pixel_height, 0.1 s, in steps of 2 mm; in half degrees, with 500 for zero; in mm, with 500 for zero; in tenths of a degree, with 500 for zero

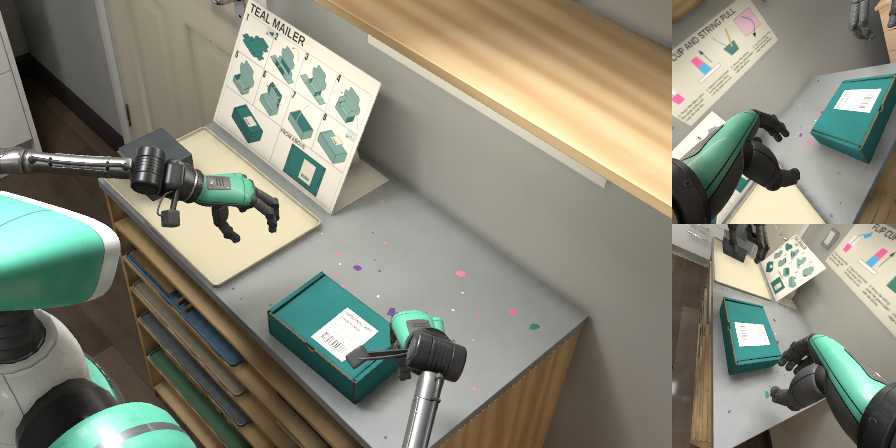R 108 1104 824, -4 99 14, -7 -14 99, 34, tips 15 22 124, 21 71 125, 4 71 125, -13 71 122, -28 75 110. L -141 1089 1093, 30 95 6, -93 31 -19, 52, tips 15 -13 125, 24 -80 126, 7 -80 125, -10 -40 66, -21 -39 59. Base. Camera 2083, 0 70 71, 100 -1 0

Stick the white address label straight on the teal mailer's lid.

R375346481496495502484t500509500i500493500m500492500r500494500l500491500 L252229497t500500500i500500500r500500500l500500500 B500500500
